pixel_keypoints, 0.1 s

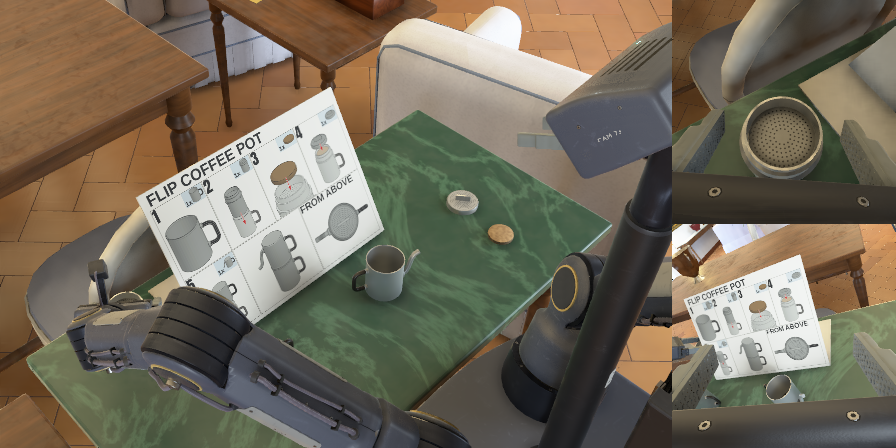R 311 -143 1227, -85 -11 51, 52 -30 80, 110. L -348 137 1322, -9 -10 99, 99 -8 8, 94. Camera 1121, 1 -70 -71

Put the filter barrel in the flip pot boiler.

R780366500 L277647500313619498267625501
